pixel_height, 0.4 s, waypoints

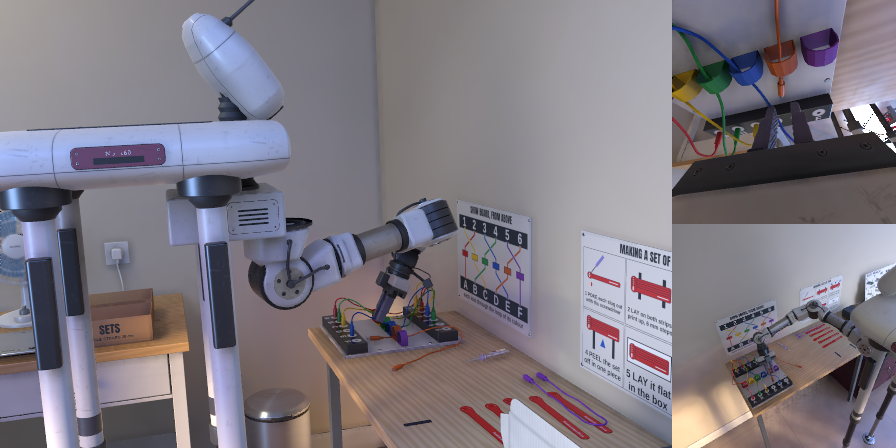R 91 532 1753, -45 89 -10, 23 1 -97, 20. Base. Camera 608, -1 16 99, 100 5 0

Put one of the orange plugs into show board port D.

R377321060500524505500 B500501500
